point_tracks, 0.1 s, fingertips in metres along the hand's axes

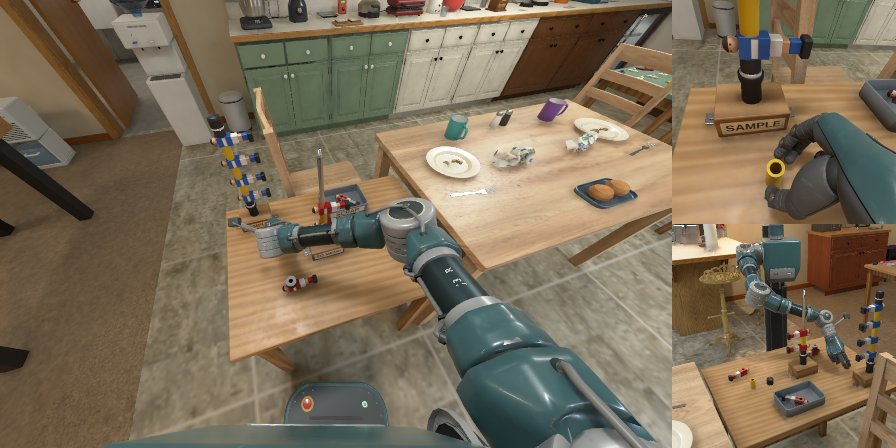R -234 52 752, -45 49 75, 22 -75 62, 32, tips 15 22 125, 23 68 126, 7 70 125, -10 40 66, -21 39 60. Base. Head 0 51. Camera 654, 0 -62 -78
0: (274.2, 220.7, 0.662)
1: (261.9, 244.7, 0.736)
2: (268.3, 232.4, 0.768)
3 thumb: (0.015, 0.022, 0.125)
4 index: (0.023, 0.068, 0.126)
5 middle: (0.007, 0.070, 0.125)
6 ring: (-0.010, 0.040, 0.066)
7 little: (-0.021, 0.039, 0.060)
base: (0.000, 0.000, 0.000)
head: (0.007, 0.894)

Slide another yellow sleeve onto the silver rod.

0: (273.6, 221.8, 0.668)
1: (262.0, 244.3, 0.744)
2: (267.3, 234.2, 0.771)
3 thumb: (0.015, 0.027, 0.125)
4 index: (0.023, 0.062, 0.126)
5 middle: (0.007, 0.065, 0.125)
